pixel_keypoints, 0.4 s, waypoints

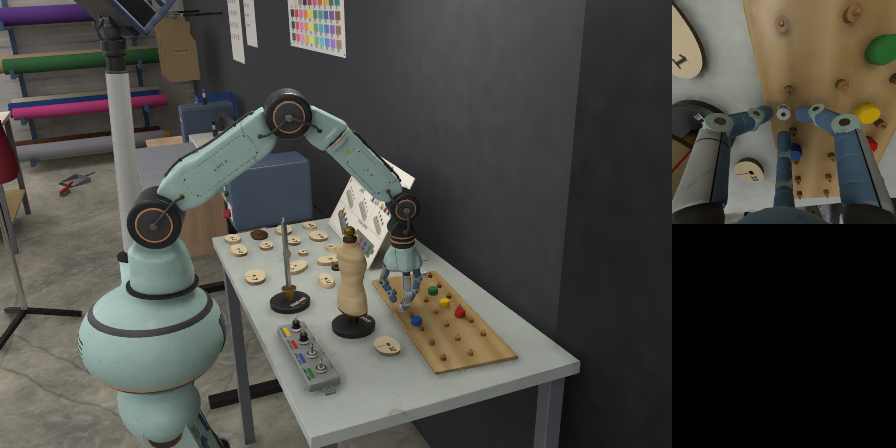R 169 189 1563, 5 94 35, 92 10 -38, 30, tips 0 -23 146, 20 12 146, -20 12 147. Base. Camera 782, -5 -93 -35

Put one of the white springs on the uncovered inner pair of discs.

R565554504555616505576621503t500500500i500500500m500500500 B500500500
